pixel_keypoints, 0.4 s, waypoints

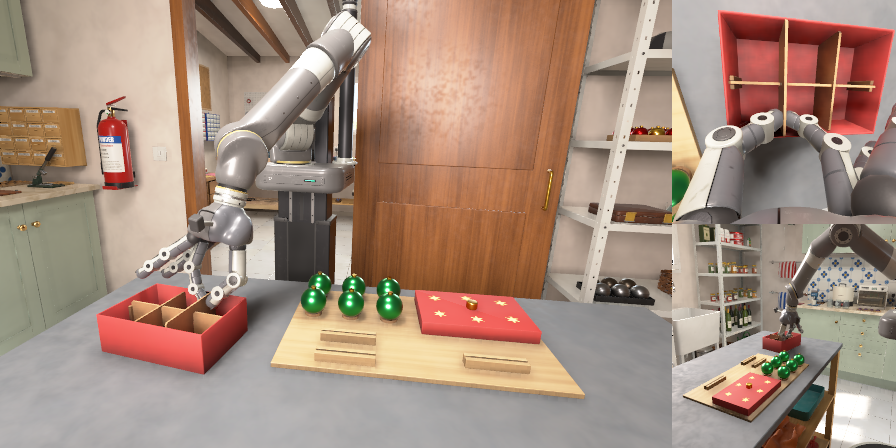R -239 134 659, -23 97 2, -94 -23 24, 0, tips 0 -12 175, 30 126 155, 0 8 178, -30 121 160. Camera 370, 3 -97 -24

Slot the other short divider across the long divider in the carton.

R387520504378615503369610503t500517492i500500500m500473485r500505495
